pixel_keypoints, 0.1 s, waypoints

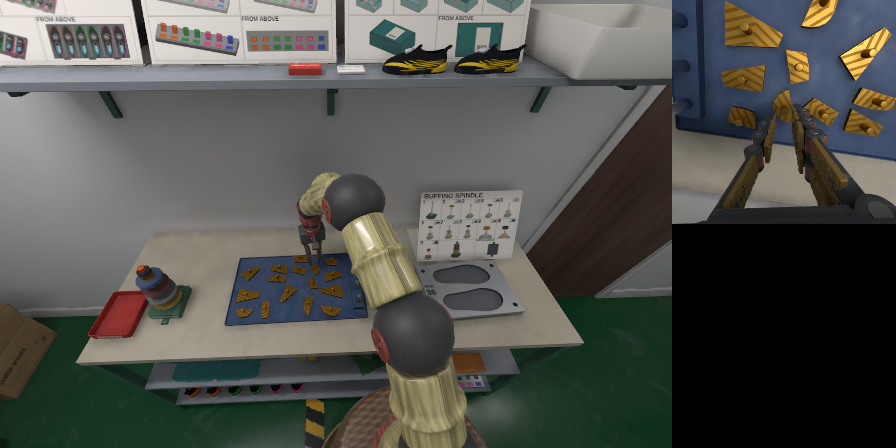R -87 137 1075, 0 71 71, -96 19 -19, 21. Base. Camera 950, 0 -70 -72

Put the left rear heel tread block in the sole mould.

R476524511482552511472555511 B501500500
